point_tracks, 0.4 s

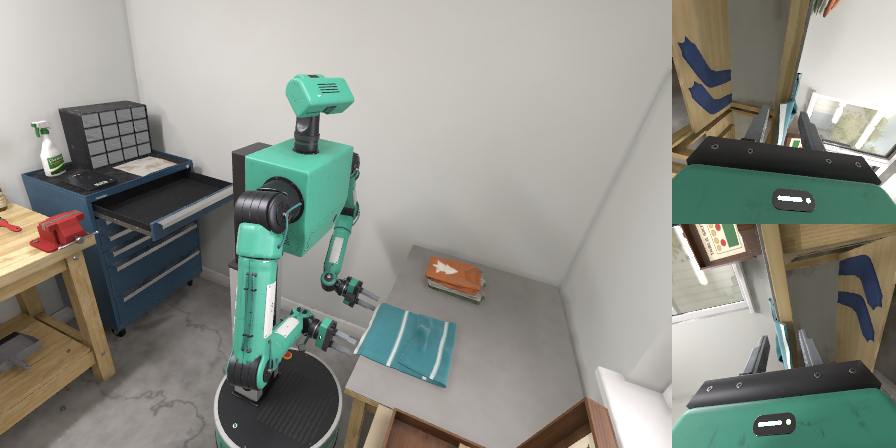R 50 425 1227, 89 38 -25, -22 84 50, 44. L 156 322 1447, 89 39 -25, 22 -84 -50, 44. Base. Camera 1740, 10 -88 -47
0: (319.0, 330.3, 1.256)
1: (351.8, 339.9, 1.211)
2: (347.4, 352.1, 1.243)
10: (346.8, 289.3, 1.478)
11: (375.3, 296.3, 1.431)
12: (371.0, 307.6, 1.463)
base: (0.000, 0.000, 0.000)

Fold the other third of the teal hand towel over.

0: (324.5, 333.0, 1.250)
1: (357.7, 342.6, 1.204)
2: (353.2, 354.9, 1.237)
10: (351.6, 291.2, 1.472)
11: (380.4, 298.2, 1.425)
12: (376.0, 309.6, 1.457)
